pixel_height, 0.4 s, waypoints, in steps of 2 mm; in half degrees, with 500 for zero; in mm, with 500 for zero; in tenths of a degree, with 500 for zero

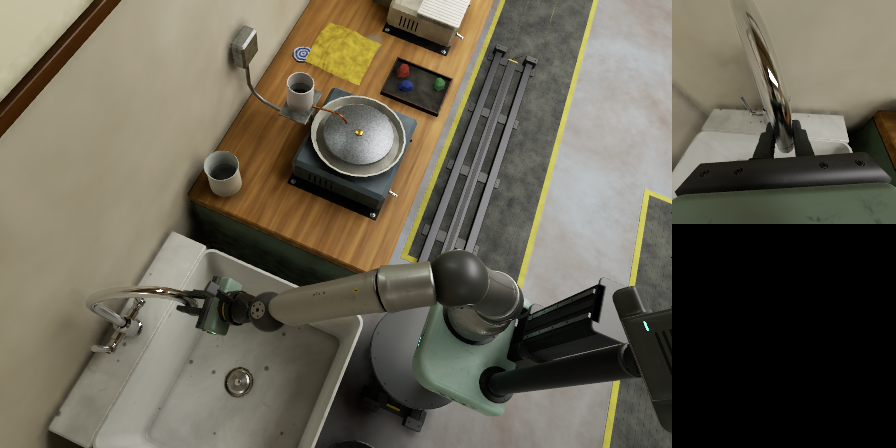R -232 1022 239, -83 53 20, 23 0 97, 23. Base. Camera 2116, 8 92 39, 100 -9 0

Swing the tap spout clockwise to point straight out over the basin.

R178328547500505499494 B500500500
